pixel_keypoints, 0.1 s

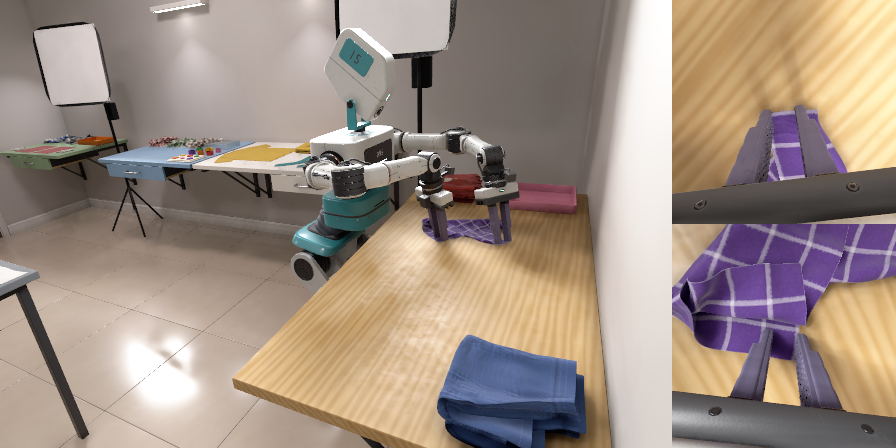R 343 36 1352, 27 85 45, 43 31 -85, 26. L 520 46 1288, 18 98 12, -93 21 -30, 26. Base. Camera 1369, -8 -92 -38

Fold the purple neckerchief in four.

R597468501599513501608520501 L659466500657525499671519501 B500500500
